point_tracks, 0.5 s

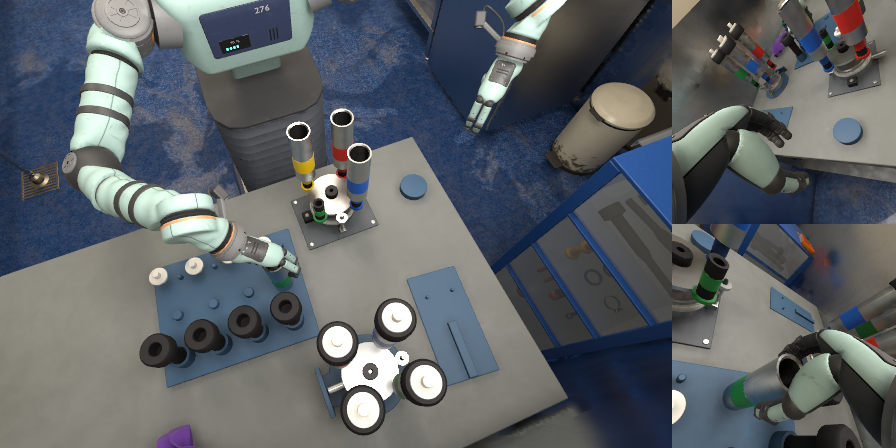R -115 78 692, 2 42 91, 97 22 -12, 57, tips 13 5 104, 20 74 105, 5 74 105. L 277 -211 727, 2 42 91, 42 -82 38, 43, tips 13 -11 104, 20 -67 105, 5 -67 105. Base. Camera 1578, -2 -42 -91
0: (260.7, 240.3, 0.583)
1: (254.3, 259.7, 0.697)
2: (293.1, 269.4, 0.687)
3: (0.013, 0.005, 0.104)
4: (0.020, 0.074, 0.105)
5: (0.005, 0.074, 0.105)
10: (499.3, 66.0, 0.618)
11: (480.3, 104.0, 0.739)
12: (471.3, 127.1, 0.715)
13: (0.013, -0.011, 0.104)
14: (0.020, -0.067, 0.105)
15: (0.005, -0.067, 0.105)
base: (0.000, 0.000, 0.000)

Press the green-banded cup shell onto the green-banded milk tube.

0: (264.2, 246.6, 0.610)
1: (262.3, 265.6, 0.723)
2: (290.7, 272.7, 0.715)
3: (0.013, 0.013, 0.104)
4: (0.020, 0.064, 0.105)
5: (0.005, 0.065, 0.105)
10: (499.3, 66.0, 0.618)
11: (480.4, 104.0, 0.739)
12: (471.4, 127.1, 0.715)
